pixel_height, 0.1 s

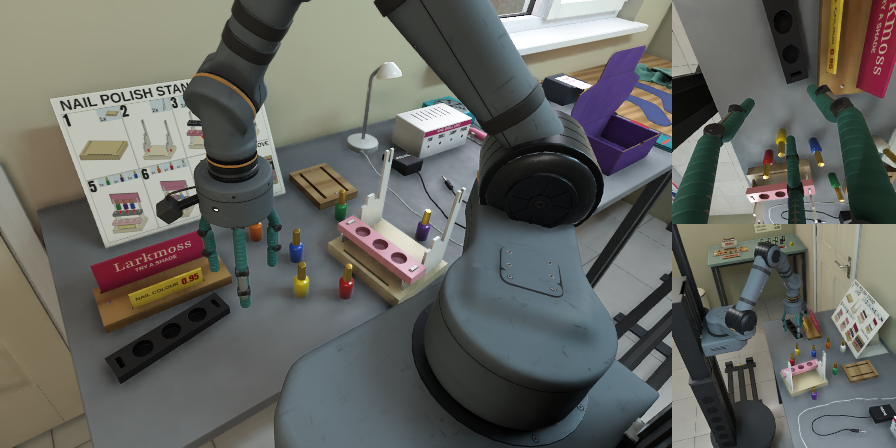R -109 492 452, 0 100 0, -95 0 32, 91. Base. Camera 582, 5 64 77, 100 -8 0

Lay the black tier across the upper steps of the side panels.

R222282085500519501500 B500500500
